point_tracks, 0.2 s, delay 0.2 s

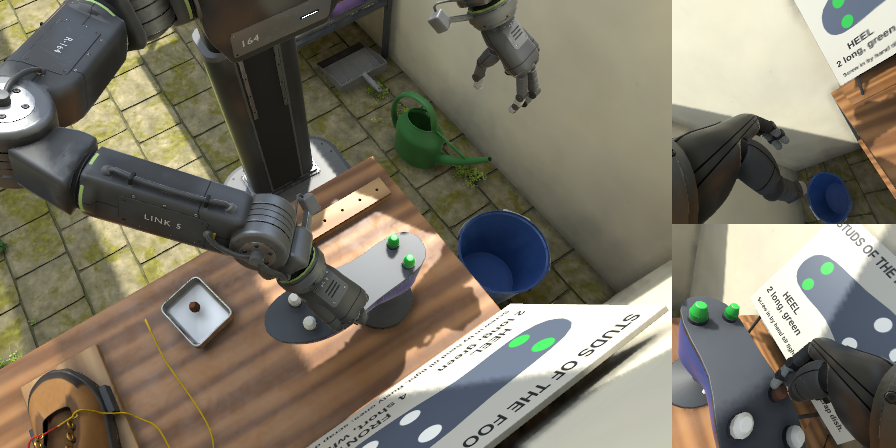R 14 121 684, 4 44 90, 85 46 -26, 0, tips 11 55 92, 19 37 103, 6 49 107, -9 36 47, -18 35 43. L 249 -201 733, 3 44 90, -76 -57 31, 53, tips 13 -7 104, 20 -72 106, 5 -72 105, -8 -34 55, -18 -33 50. Base. Camera 864, -4 -44 -90
0: (342.2, 279.5, 0.577)
1: (338.5, 303.8, 0.687)
2: (350.4, 310.7, 0.682)
3: (0.011, 0.055, 0.092)
4: (0.019, 0.037, 0.103)
5: (0.006, 0.049, 0.107)
6: (-0.009, 0.036, 0.047)
7: (-0.018, 0.035, 0.043)
10: (521.6, 29.2, 0.626)
11: (476.5, 81.0, 0.744)
12: (517.5, 103.8, 0.722)
13: (0.013, -0.007, 0.104)
14: (0.020, -0.072, 0.106)
15: (0.005, -0.072, 0.105)
16: (-0.008, -0.034, 0.055)
17: (-0.018, -0.033, 0.050)
base: (0.000, 0.000, 0.000)

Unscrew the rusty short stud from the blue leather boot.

0: (337.5, 280.5, 0.568)
1: (334.1, 304.7, 0.679)
2: (346.1, 311.8, 0.674)
3: (0.013, 0.042, 0.099)
4: (0.018, 0.040, 0.102)
5: (0.005, 0.042, 0.101)
6: (-0.009, 0.035, 0.049)
7: (-0.018, 0.034, 0.046)
10: (520.3, 29.5, 0.625)
11: (475.6, 81.3, 0.744)
12: (516.6, 104.0, 0.721)
16: (-0.008, -0.035, 0.055)
17: (-0.018, -0.032, 0.049)
